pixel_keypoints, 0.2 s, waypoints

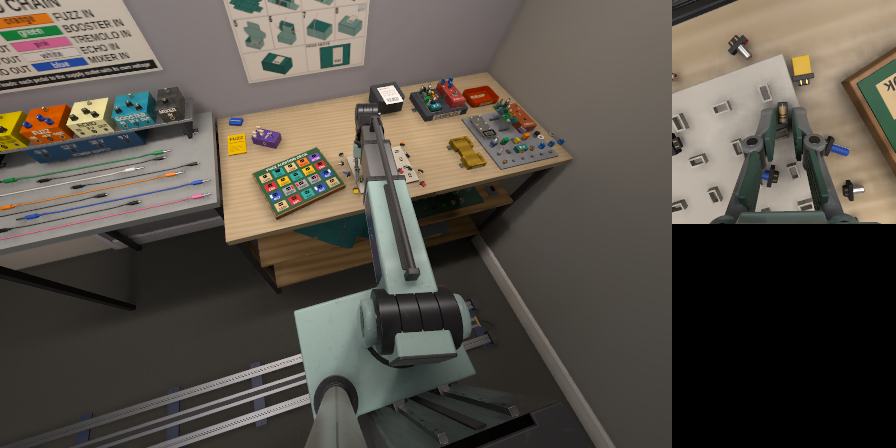R 98 -187 972, -1 76 65, -100 -2 1, 16. Base. Camera 790, 0 -49 -87

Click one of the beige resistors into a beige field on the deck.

R527383501527427501521427501
